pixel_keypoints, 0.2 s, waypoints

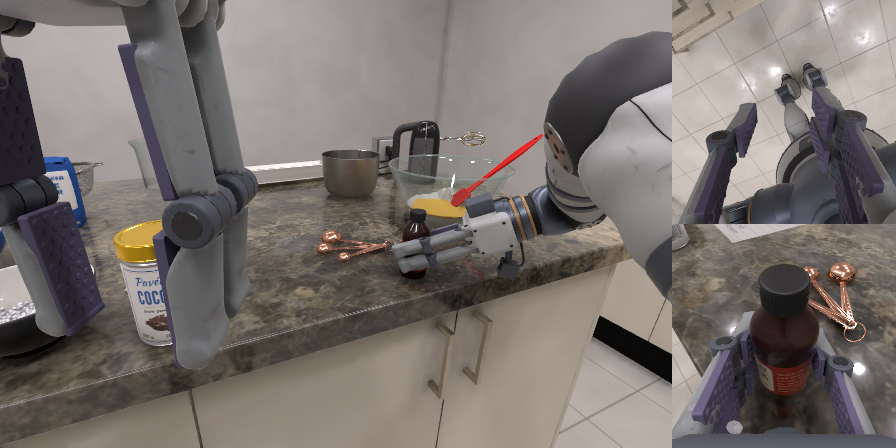R 117 40 532, -86 30 41, 30 -35 89, 38. L -75 23 127, 0 93 36, 100 2 -5, 46. Camera 275, 0 -93 -37

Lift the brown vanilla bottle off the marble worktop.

R651497493571539510574524483 L196076500
